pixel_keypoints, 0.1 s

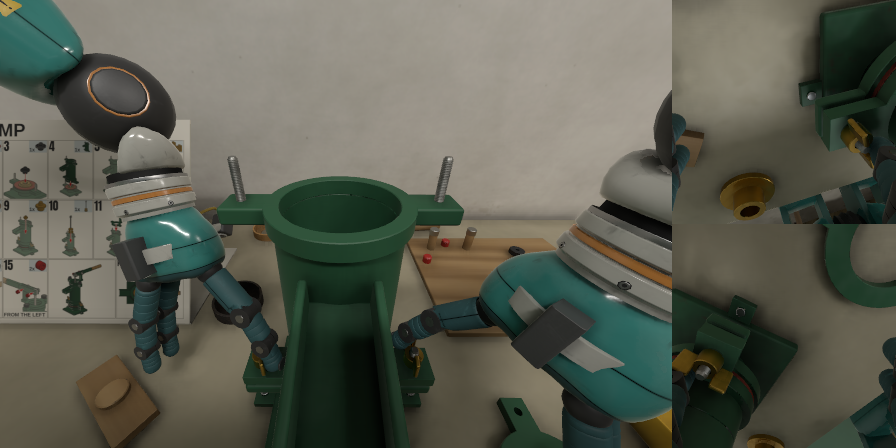R 101 152 195, -31 83 46, 47 56 -69, 126, tips 0 -71 148, 12 74 147, -12 74 147. L -125 130 245, 21 95 22, 95 -14 -28, 123, tips 0 67 149, 12 -74 147, -12 -74 147. Base. Head 0 30. Camera 310, 0 -87 -50

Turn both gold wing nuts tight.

R737631511568663503719906520t500499499i500500500m500500500 L329529491426699496323693485t500497501i500499500m500501500 B500500500
